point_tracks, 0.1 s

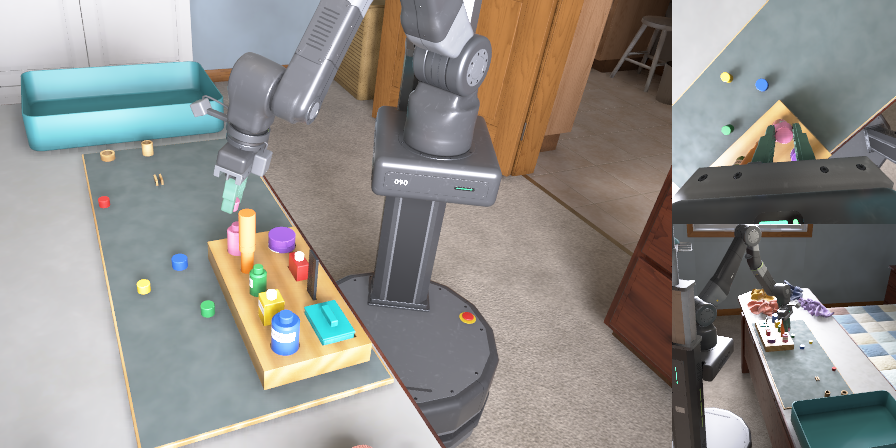R -179 -40 1033, -28 77 57, 26 -52 82, 24. Base. Camera 1400, 8 -83 -55
0: (244.4, 140.4, 0.964)
1: (226.0, 205.9, 1.015)
2: (236.1, 193.6, 1.051)
base: (0.000, 0.000, 0.000)

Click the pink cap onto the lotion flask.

0: (250.4, 151.4, 0.959)
1: (232.9, 215.0, 1.014)
2: (240.3, 205.6, 1.041)
